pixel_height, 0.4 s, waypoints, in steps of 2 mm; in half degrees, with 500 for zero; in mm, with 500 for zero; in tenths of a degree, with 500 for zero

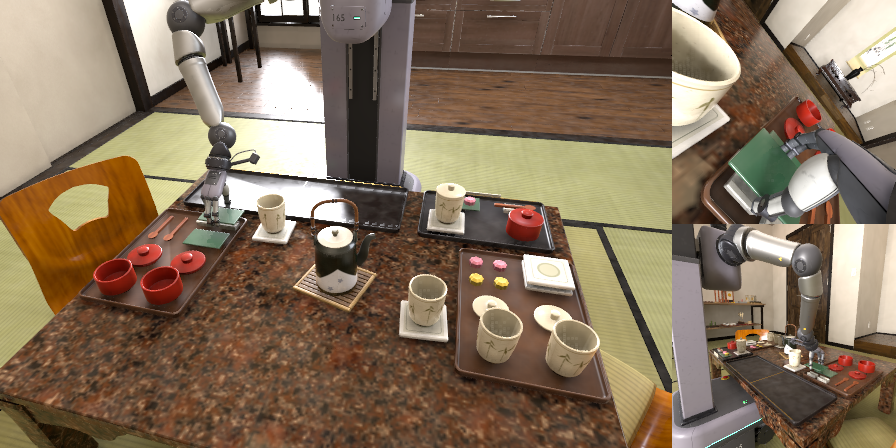R -315 615 909, 0 100 0, -25 0 -97, 59, tips 12 3 105, 20 75 105, 5 75 105, -9 34 50. Base. Camera 996, -2 58 81, 100 3 0

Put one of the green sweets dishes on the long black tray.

R257193195500501500485t500514500i499492500m500492499r500502497
